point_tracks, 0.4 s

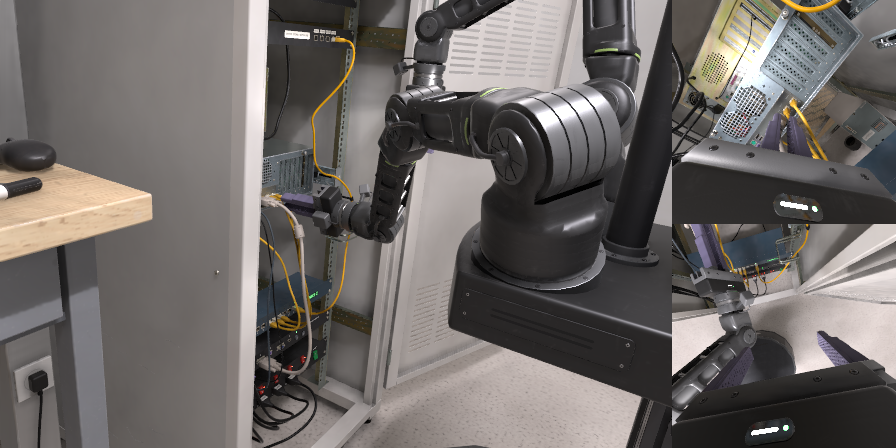R 185 -165 1212, -8 94 32, 54 -23 81, 110. L -114 -53 1287, -84 -21 50, 16 79 60, 13. Camera 1111, 8 -94 -33
0: (424.2, 95.6, 1.173)
1: (404.5, 153.4, 1.159)
2: (428.5, 146.5, 1.264)
10: (329.3, 210.5, 1.228)
11: (288.8, 206.3, 1.297)
12: (285.9, 195.2, 1.277)

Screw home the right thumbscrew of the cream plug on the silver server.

0: (424.4, 95.6, 1.173)
1: (404.7, 153.4, 1.159)
2: (428.7, 146.5, 1.265)
10: (325.4, 209.8, 1.229)
11: (286.2, 204.5, 1.301)
12: (281.5, 195.4, 1.277)
